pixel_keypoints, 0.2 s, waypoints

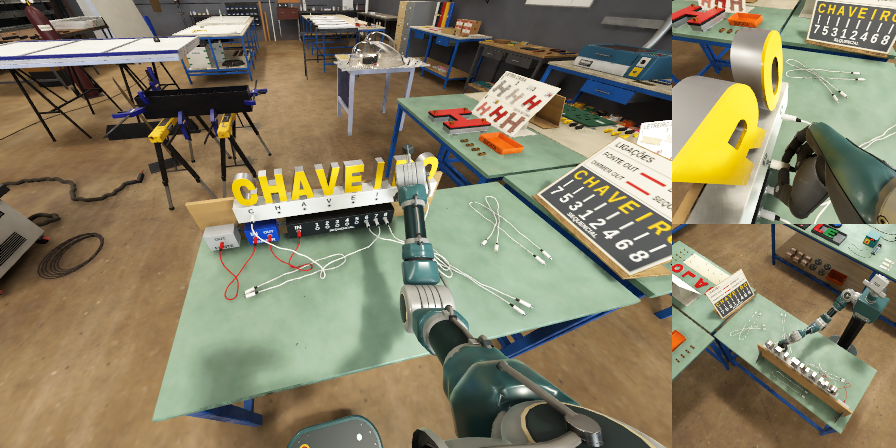R 231 -80 794, -31 25 92, 95 10 30, 1, tips 16 35 106, 19 56 108, 7 45 63, -10 43 57, -22 41 51. Base. Head -11 46. Camera 670, 0 -70 -72

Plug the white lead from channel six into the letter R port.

R585443502562464504564464500t504522487i505479484m500500500r499501500l501500500 B500500500 E500500
